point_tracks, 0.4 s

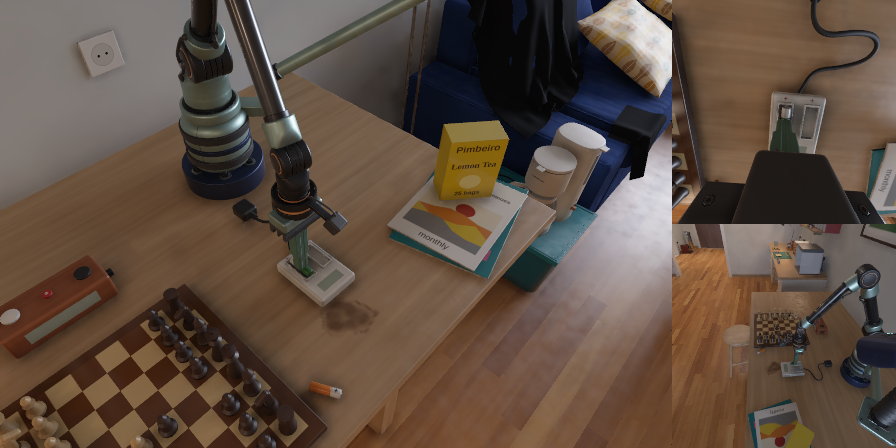R -62 65 846, 0 68 74, 70 -53 48, 0. Camera 710, -1 -68 -73
0: (295.1, 212.7, 0.757)
1: (295.3, 263.2, 0.841)
2: (303.6, 256.7, 0.851)

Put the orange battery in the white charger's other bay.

0: (297.4, 218.4, 0.709)
1: (292.1, 276.2, 0.786)
2: (311.1, 259.4, 0.810)
